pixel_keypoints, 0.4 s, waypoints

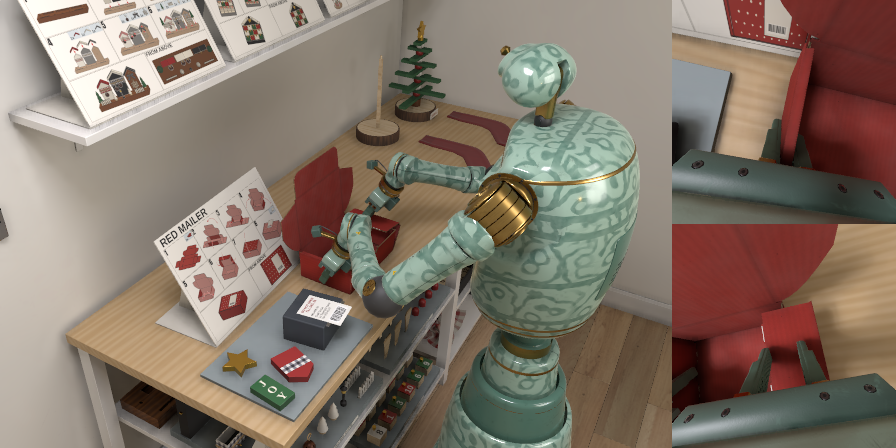R 90 -24 1976, -47 61 64, 50 -41 76, 36. L -28 144 1845, -38 63 68, 52 -46 72, 9. Base. Camera 1143, 1 -84 -54

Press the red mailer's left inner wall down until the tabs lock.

R551447500526492502533481499 L509540501493573501485583497 B500500500
